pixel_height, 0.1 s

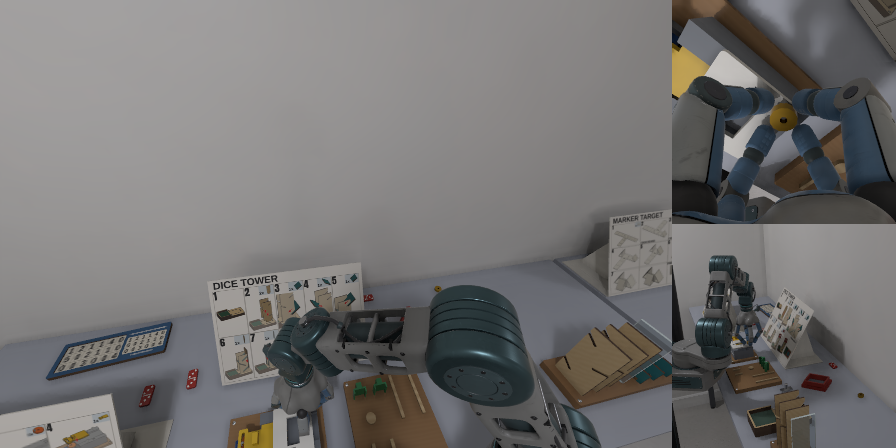R -74 690 235, 0 100 0, 99 0 13, 30, tips 0 -25 157, 23 0 157, 0 24 157, -25 0 157. Base. Camera 777, 0 58 81, 100 0 0

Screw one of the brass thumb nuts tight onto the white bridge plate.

R304403087500454500505t500499500i503500500m500503500r498500500
